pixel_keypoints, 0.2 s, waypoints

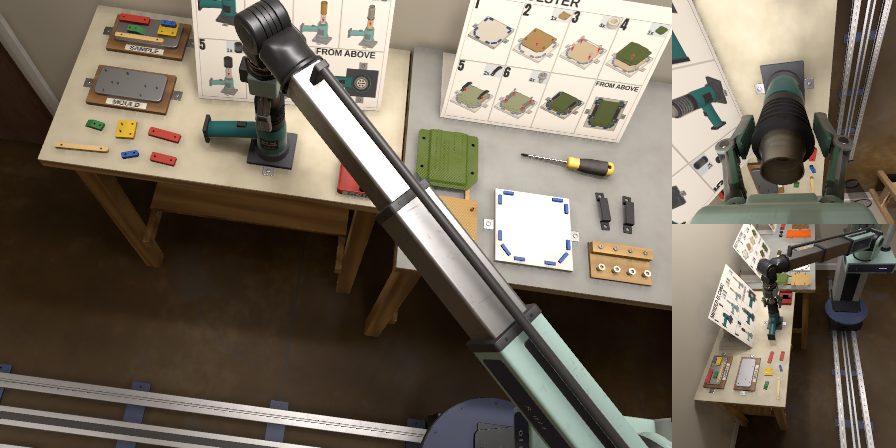R -131 -227 1074, -6 39 92, -19 90 -39, 70. Base. Camera 1860, 7 -39 -92

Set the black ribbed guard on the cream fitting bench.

R430269500434313493433344508 B500500500
